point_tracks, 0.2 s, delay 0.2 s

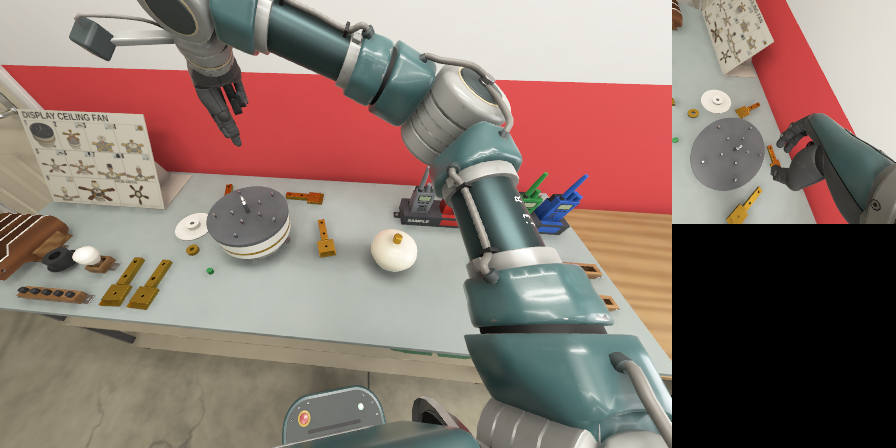R -196 -171 425, 10 63 77, -53 -62 58, 26, tips 15 26 125, 23 68 126, 6 68 125, -10 40 66, -21 39 59. Base. Head -9 50. Camera 1375, 0 -64 -77
0: (194.4, 56.9, 0.332)
1: (234.8, 137.8, 0.411)
2: (228.5, 128.2, 0.438)
3: (0.015, 0.026, 0.125)
4: (0.023, 0.068, 0.126)
5: (0.006, 0.068, 0.125)
6: (-0.010, 0.040, 0.066)
7: (-0.021, 0.039, 0.059)
base: (0.000, 0.000, 0.000)
head: (-0.161, 0.874)

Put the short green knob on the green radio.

0: (141.5, 121.2, 0.344)
1: (194.0, 185.3, 0.428)
2: (185.6, 174.3, 0.452)
5: (0.006, 0.067, 0.126)
